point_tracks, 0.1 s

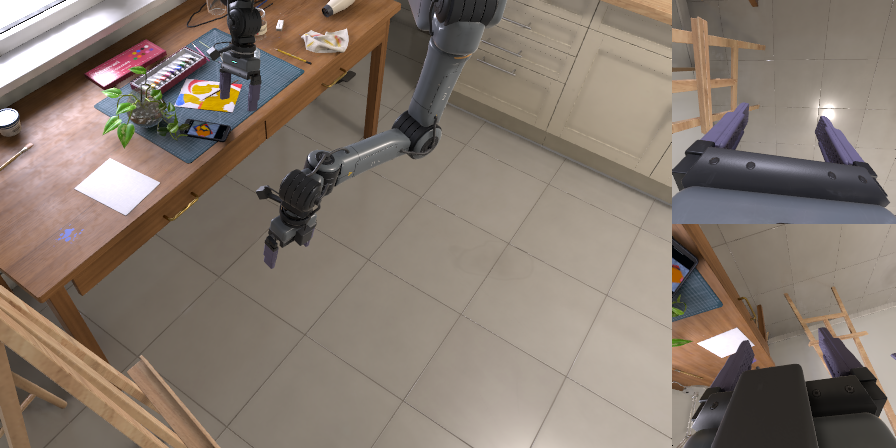R -264 -335 1607, -15 86 49, 79 40 -46, 94. L -111 60 1359, -19 61 77, 71 -45 53, 94. Base. Camera 1344, 3 -63 -78
0: (240.8, 55.1, 1.548)
1: (222.8, 92.9, 1.633)
2: (252.8, 105.8, 1.580)
10: (293.4, 216.8, 1.266)
11: (304.8, 237.7, 1.389)
12: (267.1, 261.3, 1.328)
base: (0.000, 0.000, 0.000)

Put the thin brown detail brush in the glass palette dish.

0: (241.6, 62.1, 1.565)
1: (223.7, 99.2, 1.650)
2: (253.4, 112.2, 1.597)
10: (293.7, 223.2, 1.284)
11: (304.8, 243.3, 1.406)
12: (267.6, 266.9, 1.345)
